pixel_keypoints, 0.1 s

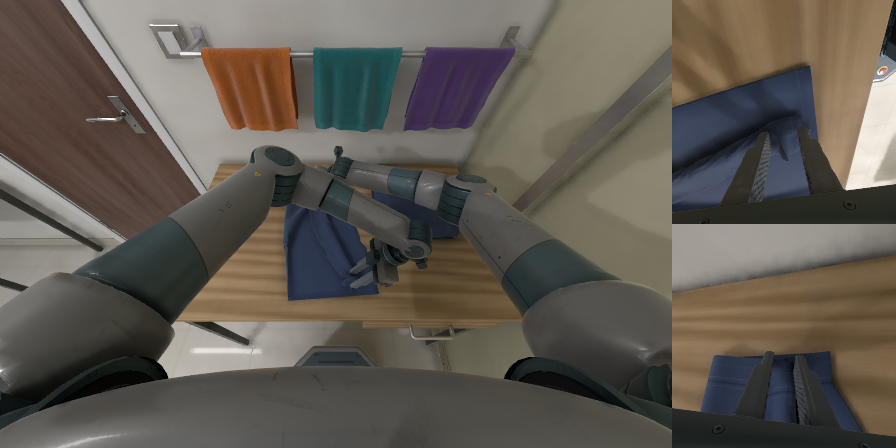R -68 -162 924, -35 -1 94, 91 25 34, 26. L 60 168 698, -47 51 72, 0 81 -58, 35. Base. Head 0 54. Camera 1483, 0 -58 -82

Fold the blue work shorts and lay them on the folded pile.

R492432499476436499490443502 L542557501519594496518564504 B500500500 E500500
